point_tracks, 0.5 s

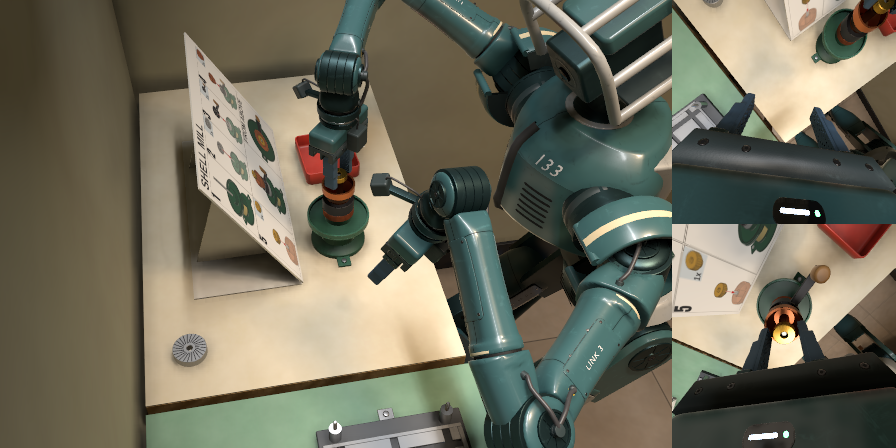R 4 -86 1313, 0 68 73, 52 -62 58, 37. L 86 49 1135, -33 43 84, 61 -58 54, 78. Base. Camera 1894, 0 -68 -73
0: (338.0, 117.5, 1.225)
1: (328.7, 182.4, 1.296)
2: (346.2, 162.8, 1.330)
10: (428.4, 221.4, 1.034)
11: (411.4, 236.8, 1.161)
12: (373.7, 277.0, 1.109)
base: (0.000, 0.000, 0.000)

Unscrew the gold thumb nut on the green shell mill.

0: (338.1, 117.6, 1.225)
1: (328.8, 175.7, 1.307)
2: (345.8, 169.3, 1.318)
10: (428.3, 221.2, 1.034)
11: (411.4, 236.7, 1.161)
12: (373.6, 276.8, 1.109)
